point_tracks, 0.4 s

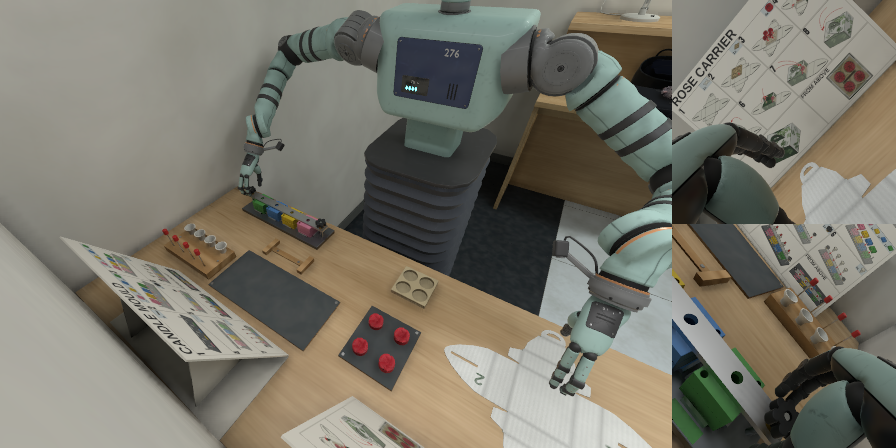R -277 -120 1028, 4 73 68, -48 61 -63, 44, tips 13 11 104, 18 68 105, 3 69 106. L 354 207 476, 3 74 68, 56 -58 60, 81, tips 13 10 103, 18 -89 104, 3 -89 105. Base. Camera 1467, -3 -74 -67
0: (244.6, 156.0, 0.946)
1: (259.1, 182.3, 1.048)
2: (246.7, 192.5, 1.007)
3: (0.013, 0.011, 0.104)
4: (0.018, 0.068, 0.105)
5: (0.003, 0.069, 0.106)
10: (605.1, 314.8, 0.394)
11: (565.0, 330.3, 0.506)
12: (557.9, 384.4, 0.445)
13: (0.013, 0.010, 0.103)
14: (0.018, -0.089, 0.104)
15: (0.003, -0.089, 0.105)
base: (0.000, 0.000, 0.000)

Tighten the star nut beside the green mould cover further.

0: (243.4, 156.4, 0.946)
1: (257.5, 182.8, 1.048)
2: (246.4, 193.2, 1.006)
3: (0.013, 0.012, 0.104)
5: (0.003, 0.066, 0.105)
10: (605.2, 314.7, 0.394)
11: (565.2, 330.2, 0.506)
12: (558.1, 384.4, 0.446)
